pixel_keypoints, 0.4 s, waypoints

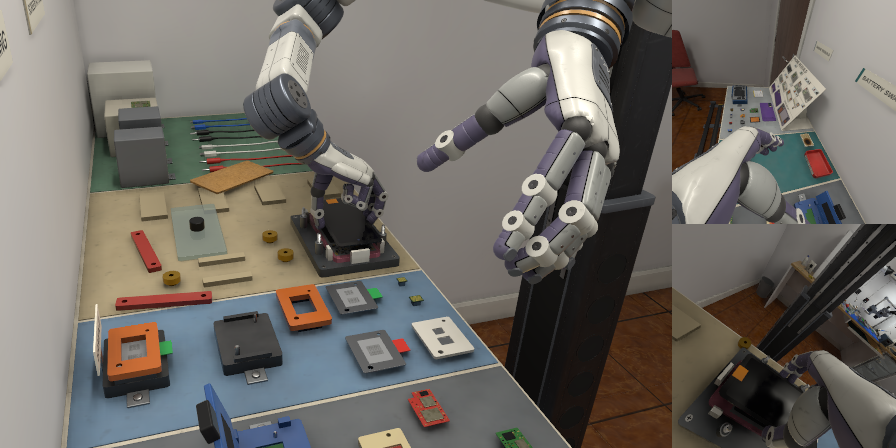R 15 -11 965, 0 88 47, 95 -15 27, 67, tips 15 6 124, 24 87 125, 6 87 125, -10 42 56, -22 42 50. L 92 -18 420, -71 67 19, -32 -55 77, 96, tips 15 12 123, 21 -106 124, 4 -106 125, -13 -107 122, -28 -104 102. Base. Camera 480, 3 -89 -46

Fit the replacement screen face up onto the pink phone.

R509387504487498505530487501t500512500i500495500m500495500r500500500l501499500 B500500500
